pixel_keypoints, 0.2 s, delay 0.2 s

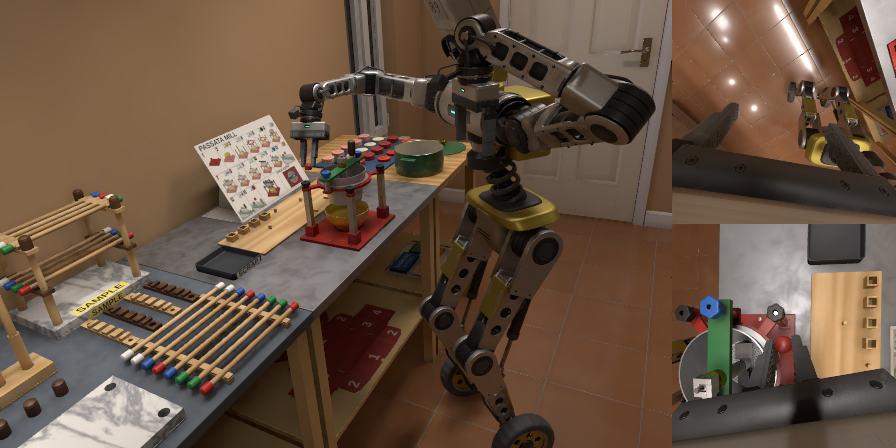R -83 -183 1542, -5 100 1, -95 -5 32, 20. L 279 -167 1036, 10 90 43, -21 -40 89, 110. Base. Camera 709, -10 -90 -43

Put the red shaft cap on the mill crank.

R493313479498372481491373474 L636286500 B500500500
